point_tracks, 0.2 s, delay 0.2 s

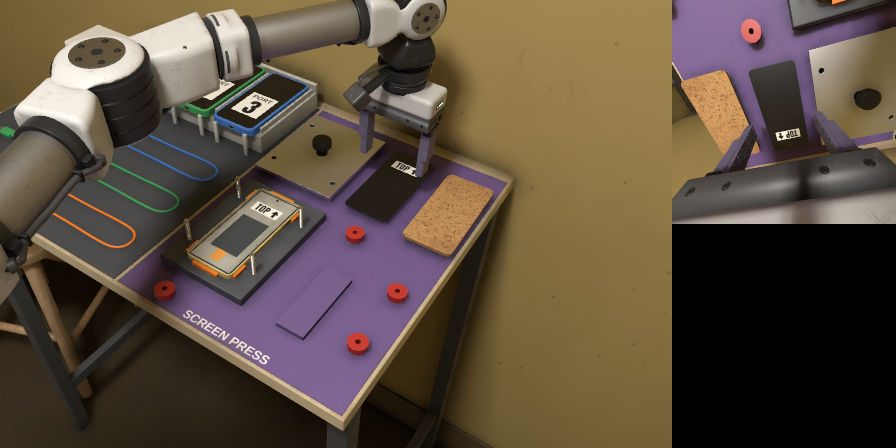R 83 -99 909, -3 71 70, -83 -41 38, 81. Base. Camera 1471, 3 -72 -69
0: (401.5, 80.8, 0.825)
1: (423.9, 166.9, 0.890)
2: (363.0, 141.2, 0.928)
base: (0.000, 0.000, 0.000)

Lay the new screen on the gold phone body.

0: (400.1, 107.9, 0.853)
1: (421.7, 189.7, 0.917)
2: (363.0, 163.5, 0.956)
